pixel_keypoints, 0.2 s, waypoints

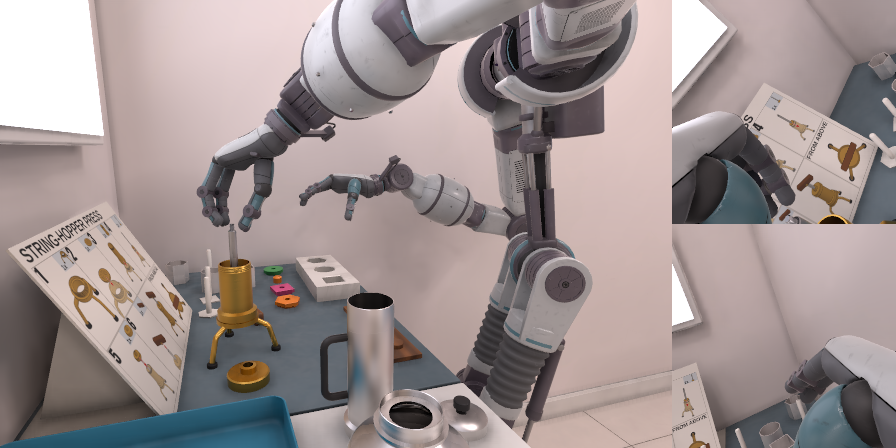R -26 -50 1120, -49 65 -58, -87 -36 33, 119, tips 21 -14 152, 30 130 154, 6 130 155. L -181 -11 708, -19 98 2, 93 19 -30, 24, tips 22 -34 153, 29 -80 154, 5 -78 155. Base. Camera 1192, -1 -98 -19

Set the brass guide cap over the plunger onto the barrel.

R510434500511485500469459500t500500500i500500500m500500500 L405372454414481470386477465t500505500i500497500m500495500 B500500500
